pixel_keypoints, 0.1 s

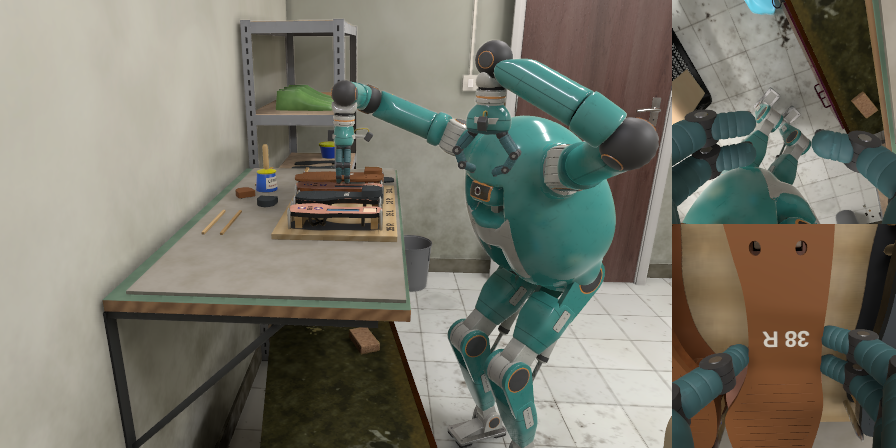R 21 -141 1531, -1 95 32, -4 32 -95, 48, tips 0 -33 145, 12 32 146, -12 32 146. L 317 -108 1123, 1 94 33, -89 -15 44, 35, tips 0 27 130, 12 -26 131, -12 -26 131. Base. Camera 466, -1 -95 -33

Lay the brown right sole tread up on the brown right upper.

R509369502508427497508433506t500525492i500480495m500480495 L651339500t500500500i500501500m500501500 B500500500
